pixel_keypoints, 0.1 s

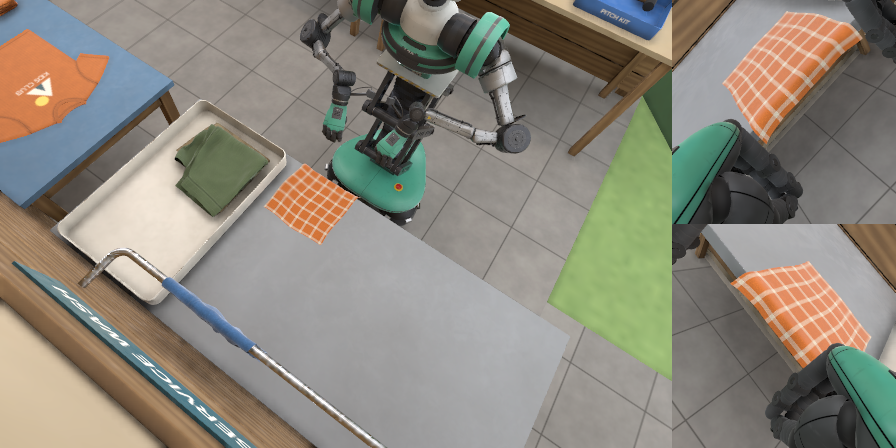R 7 -325 1446, -6 41 91, -23 88 -41, 0, tips 14 44 123, 23 52 126, 4 50 125, -12 51 122, -28 52 110. L 167 -241 1413, -6 42 91, 76 -57 31, 0, tips 13 -42 123, 22 -49 125, 4 -50 125, -13 -51 122, -27 -52 109. Base. Camera 1234, 6 -41 -91

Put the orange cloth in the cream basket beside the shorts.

R502341500501369500499376500t501502499i500498499m500498499r500500500l500500500 L549374500545401500541406500t500497498i500498500m500500500r500500500l500500500 B501500500
